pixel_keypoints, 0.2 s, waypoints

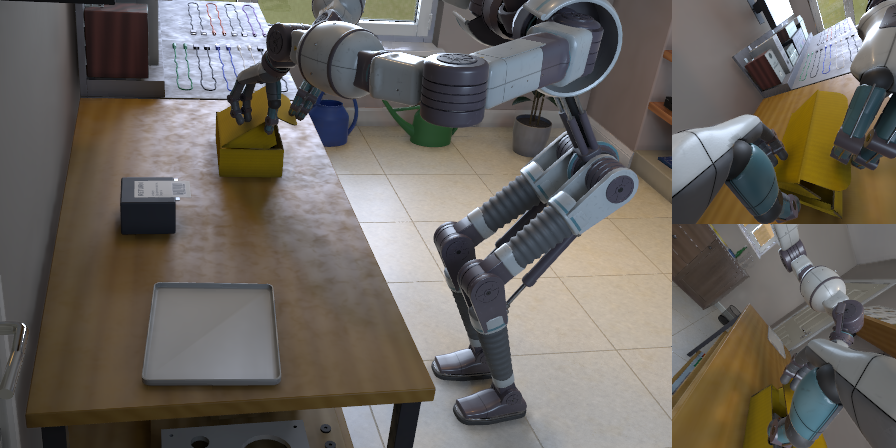R -89 -276 2034, -47 88 8, 5 12 -99, 60, tips 22 18 153, 30 98 154, 6 98 154. L -185 -242 1943, -9 87 48, 74 38 -55, 59, tips 21 -18 153, 30 -98 155, 6 -98 154. Base. Camera 1633, 9 -87 -48

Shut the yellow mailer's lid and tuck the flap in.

R482279506460343504460344508t500500500i500500500m500500500 L423272501433355499408337501t500500500i500500501m500501500 B500500500
